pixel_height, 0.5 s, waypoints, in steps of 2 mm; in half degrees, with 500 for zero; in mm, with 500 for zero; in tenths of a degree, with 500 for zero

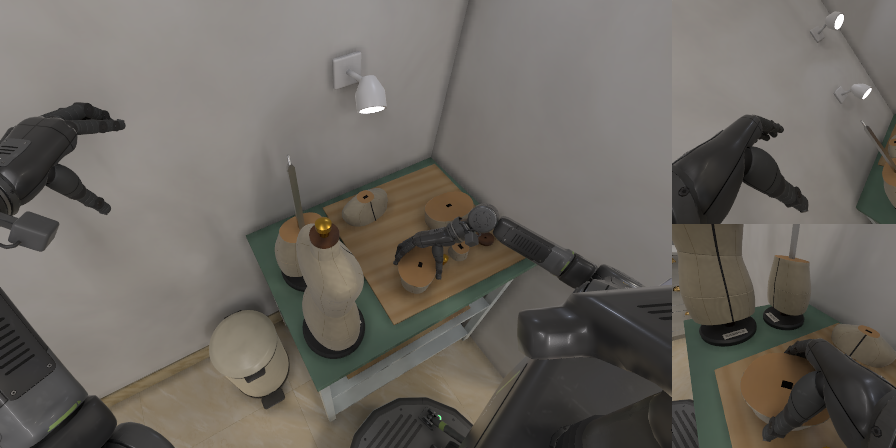R 194 851 486, -26 87 -43, -91 -7 41, 96, tips 10 -15 121, 22 104 123, 2 98 125, -15 95 121, -29 111 98. L -325 324 354, 9 82 57, -13 57 -81, 96, tips 15 12 123, 21 -106 124, 4 -106 125, -13 -107 122, -28 -104 102. Base. Camera 1640, -3 80 60, 100 3 0

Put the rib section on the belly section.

R412260395500444500490t494535505i500487503m500489500r502486501l500502497 L106165658500500499500i500500500m500500500 B500501500
